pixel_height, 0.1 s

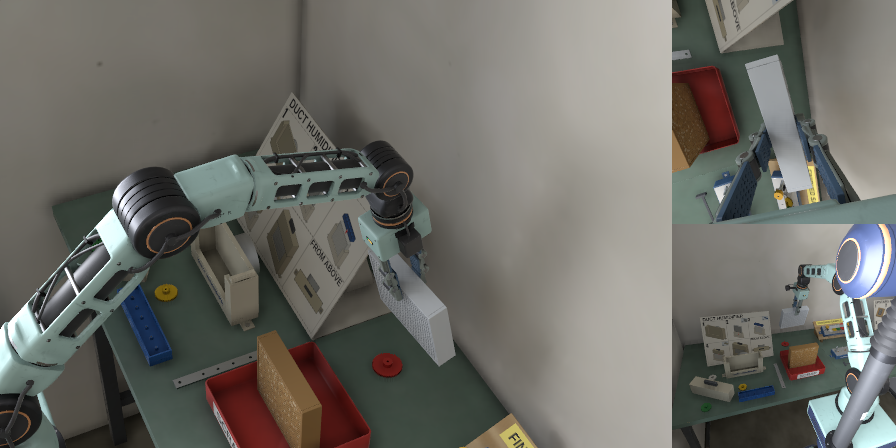R 175 1219 1156, 22 97 13, 82 -26 51, 35. Base. Camera 1507, 3 69 73, 100 -5 0

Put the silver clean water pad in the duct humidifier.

R375271290499501503490 B500500500
